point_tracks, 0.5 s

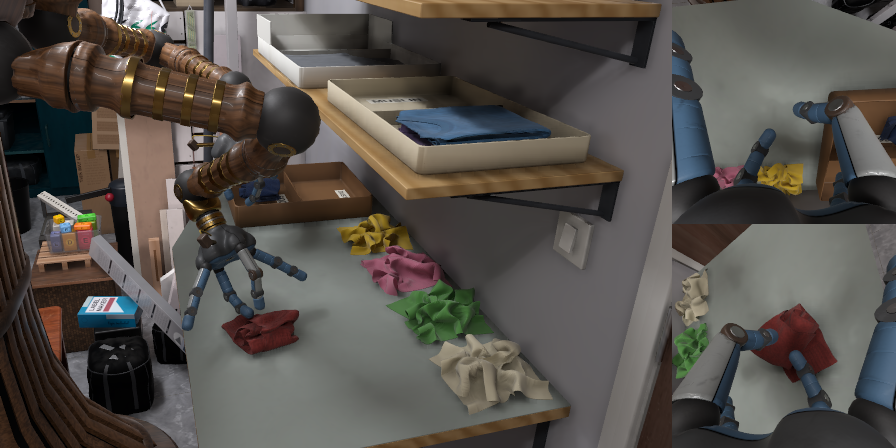R -172 169 1291, 47 87 -16, -52 41 74, 30, tips 0 -25 179, 146 0 157, 0 25 179, -146 0 157. L -253 -71 1635, -3 92 40, -84 -24 48, 44, tips 0 31 179, 145 0 159, 0 -32 179, -146 0 157. Camera 1552, 3 -91 -41
0: (226.1, 253.8, 1.310)
1: (256.9, 301.1, 1.273)
2: (246.5, 308.8, 1.310)
3: (0.000, -0.025, 0.179)
4: (0.146, 0.000, 0.157)
5: (0.000, 0.025, 0.179)
6: (-0.146, 0.000, 0.157)
10: (236.6, 151.5, 1.587)
11: (228.9, 193.1, 1.650)
12: (247.7, 198.3, 1.620)
13: (0.000, 0.031, 0.179)
14: (0.145, 0.000, 0.159)
15: (0.000, -0.032, 0.179)
16: (-0.146, 0.000, 0.157)

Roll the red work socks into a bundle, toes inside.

0: (223.5, 249.4, 1.312)
1: (254.2, 296.4, 1.275)
2: (243.9, 304.3, 1.312)
3: (0.000, -0.026, 0.179)
10: (236.6, 151.5, 1.587)
11: (228.9, 193.0, 1.650)
12: (247.7, 198.3, 1.620)
14: (0.147, 0.000, 0.157)
16: (-0.147, 0.000, 0.157)
